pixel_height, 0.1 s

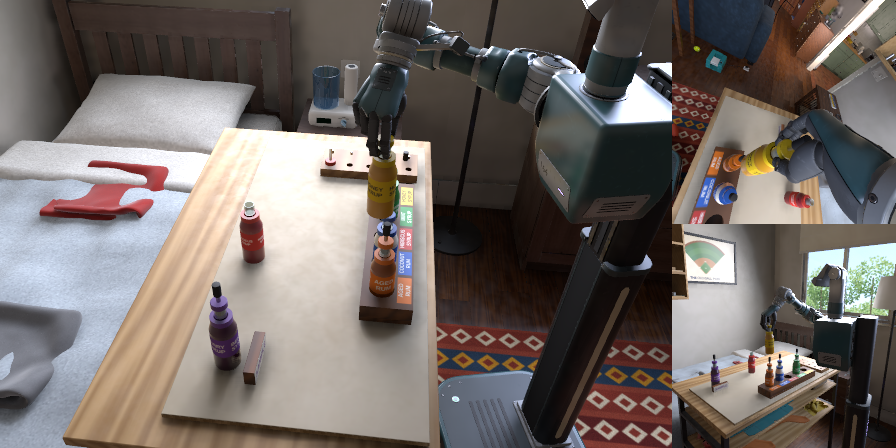R 95 535 879, 1 100 3, -43 3 -90, 15, tips 15 31 124, 23 61 126, 7 61 125, -10 43 56, -22 42 51. Base. Camera 934, 1 63 78, 100 -2 0

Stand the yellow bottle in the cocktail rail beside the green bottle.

R387129402502502499485t501516495i498490497m500493497r500500500l501499501 B500500500
